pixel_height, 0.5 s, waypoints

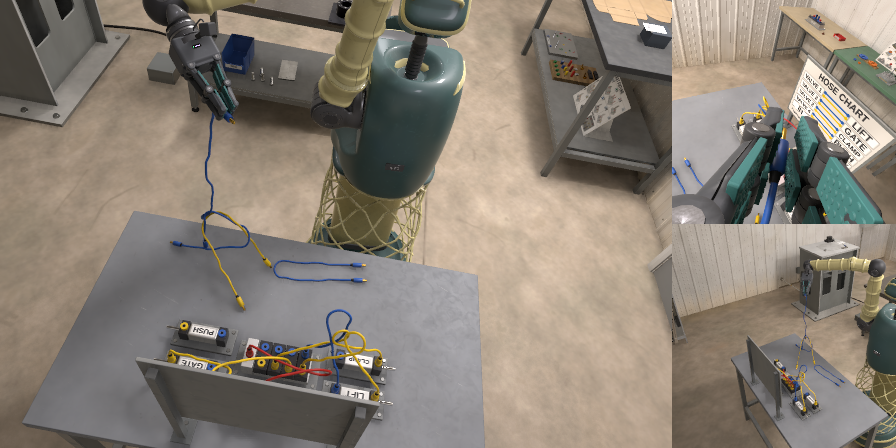R -151 643 773, 55 50 -67, -77 0 -63, 13. Base. Camera 1299, 9 79 61, 99 -11 0

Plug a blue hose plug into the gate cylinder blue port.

R222103657501500501493 B500500500
